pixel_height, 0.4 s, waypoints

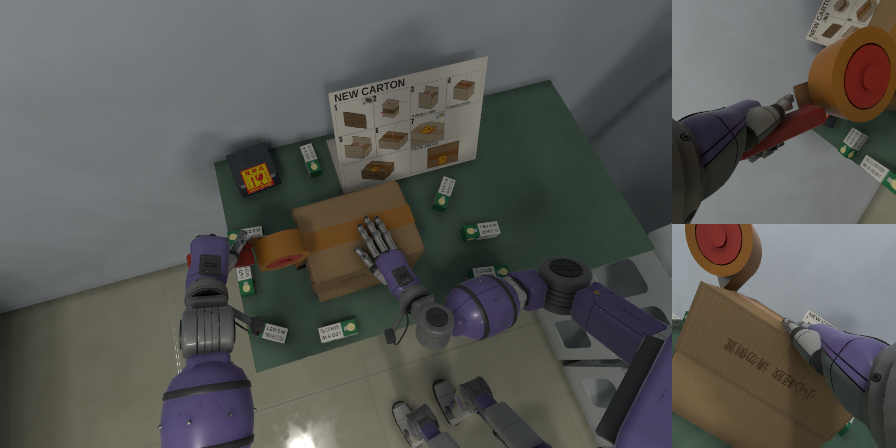R 94 854 224, -26 88 41, -33 -48 81, 30, tips 54 104 75, 27 144 97, 5 154 101, -18 146 96. L -244 697 195, -44 86 27, -9 25 -96, 0, tips 64 -96 79, 21 -35 74, 4 -36 68, -12 -39 62. Base. Camera 987, 0 94 35, 100 0 0

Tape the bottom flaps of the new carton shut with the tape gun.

R374262129495500498498t501499501i500498502m501494506r499488512 L209250320494499515500t500501501i501498493m500497492r500497496 B500500500
